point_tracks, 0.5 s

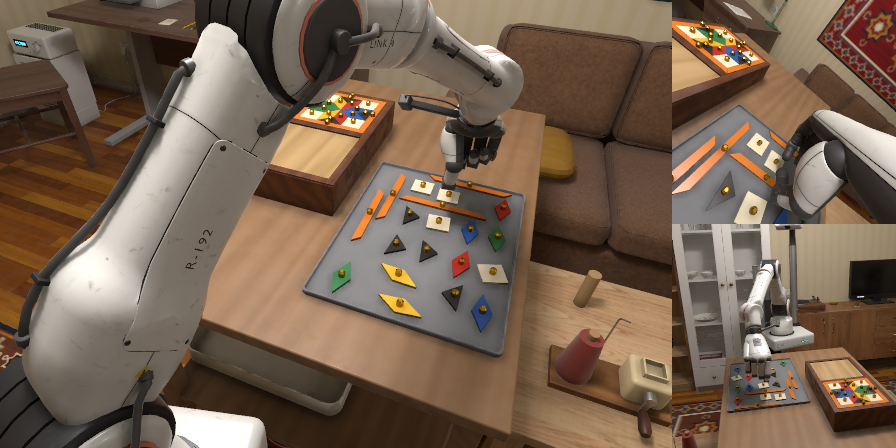R 230 -88 918, -2 78 63, 31 -59 75, 5, tips 25 48 155, 25 86 156, 9 62 106, -14 57 94, -30 56 85. Base. Camera 578, 3 -77 -63
0: (460.0, 125.6, 0.843)
1: (447.7, 182.8, 0.909)
2: (449.2, 176.5, 0.928)
3: (0.025, 0.048, 0.155)
4: (0.025, 0.086, 0.156)
5: (0.009, 0.062, 0.106)
6: (-0.014, 0.057, 0.094)
7: (-0.030, 0.056, 0.085)
base: (0.000, 0.000, 0.000)

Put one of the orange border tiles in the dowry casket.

0: (456.4, 142.2, 0.865)
1: (444.7, 196.9, 0.931)
2: (446.2, 190.5, 0.950)
3: (0.025, 0.047, 0.154)
4: (0.026, 0.085, 0.156)
